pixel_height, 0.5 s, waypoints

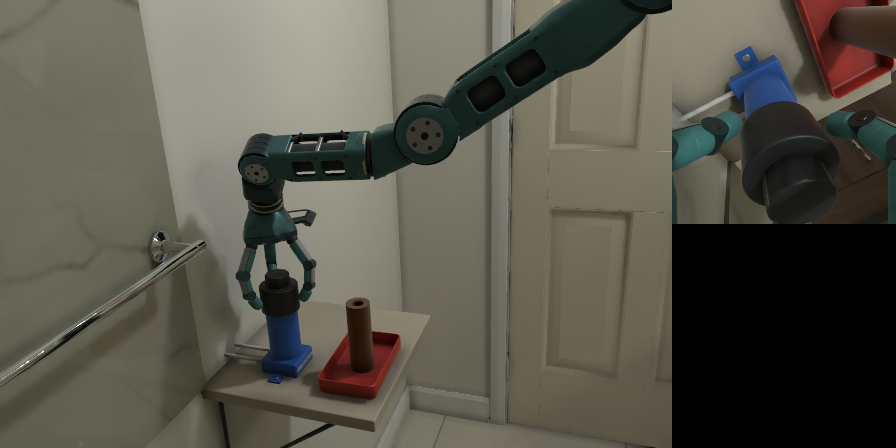R -137 476 977, 6 97 -25, 21 -26 -94, 73, tips 0 -45 153, 39 22 152, -39 22 152. Base. Camera 618, -3 34 94, 100 8 0

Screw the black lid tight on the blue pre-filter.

R277293143500394500501i500500500m500500500 B500500500
